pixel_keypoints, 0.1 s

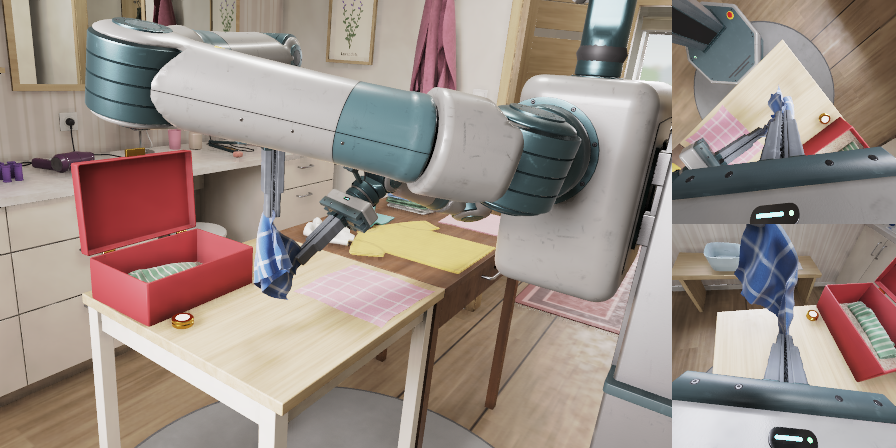R -70 66 1070, -68 68 -27, -58 -29 76, 2. L -113 -26 927, -6 95 29, -93 5 -36, 2. Base. Camera 534, 7 -95 -30

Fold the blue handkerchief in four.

R504475492474545502469542497 L432392491424494491439493487 B500500500
